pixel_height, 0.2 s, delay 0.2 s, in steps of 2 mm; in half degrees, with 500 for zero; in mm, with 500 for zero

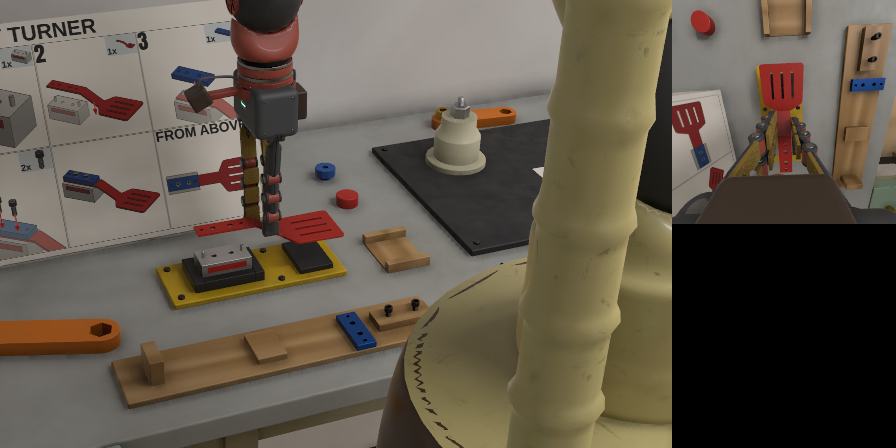R -66 688 1193, 1 100 -2, 38 -2 -92, 21. Camera 1594, 2 51 86, 100 -3 0

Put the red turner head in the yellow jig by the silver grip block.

R266227441501500500489
